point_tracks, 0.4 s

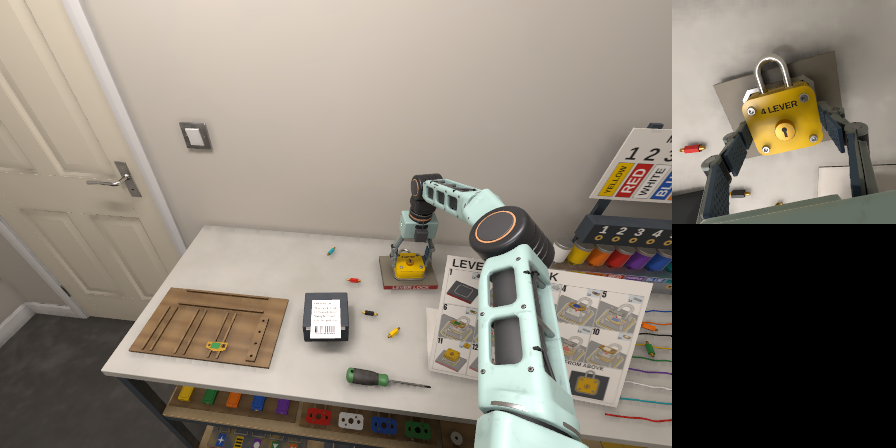R 235 119 973, -1 77 63, 100 0 1, 87. Base. Camera 773, 0 -77 -63
0: (415.2, 231.9, 0.897)
1: (391.9, 260.3, 0.972)
2: (425.3, 260.3, 0.974)
base: (0.000, 0.000, 0.000)

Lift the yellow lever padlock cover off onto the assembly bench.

0: (415.9, 229.7, 0.891)
1: (393.8, 258.4, 0.966)
2: (424.4, 258.4, 0.968)
